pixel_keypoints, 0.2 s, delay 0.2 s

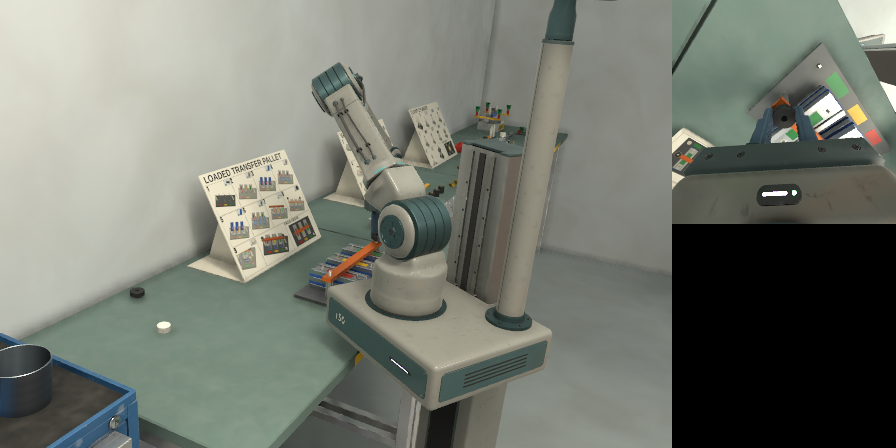R 120 31 1741, -7 94 32, 42 32 -85, 31. Base. Camera 691, 7 -94 -33

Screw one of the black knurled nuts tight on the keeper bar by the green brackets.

R543455501541513494538516508 B500500500
